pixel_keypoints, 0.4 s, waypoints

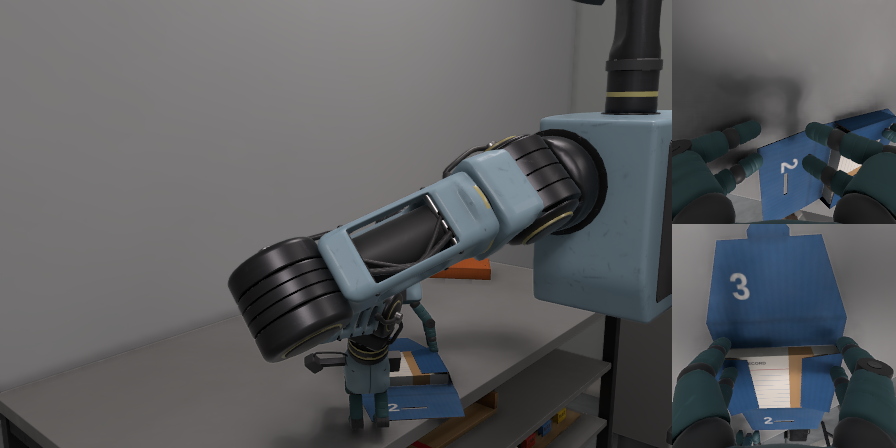R 117 223 1216, 2 100 8, 100 -2 4, 110, tips 19 -63 131, 19 63 131, -19 61 132, -19 -62 131. L 42 289 1023, -3 80 60, -8 -60 79, 38, tips 19 26 110, 19 -28 112, -19 -29 113, -19 26 111. Base. Camera 496, -1 -98 -20

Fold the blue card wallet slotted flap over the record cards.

R562589501530685502596681502t500500500i500500500m500501500r500509503 L531685486524723497527770507t500500500i500501498m500502498r500500500 B500500500
